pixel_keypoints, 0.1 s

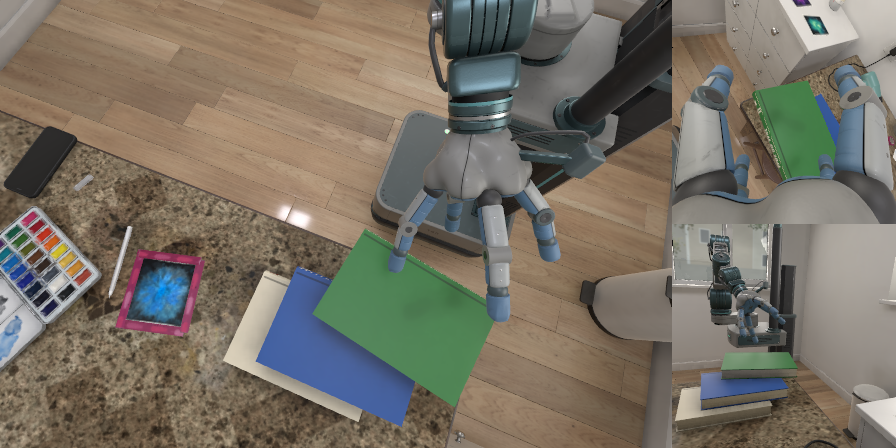R 170 40 402, 14 89 44, -99 9 13, 160, tips 0 -93 158, 93 0 158, 0 93 158, -93 0 158. Camera 588, 0 -28 -96

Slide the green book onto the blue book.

R649449491696573547556568509t500500500i500500500m500500500r500500500
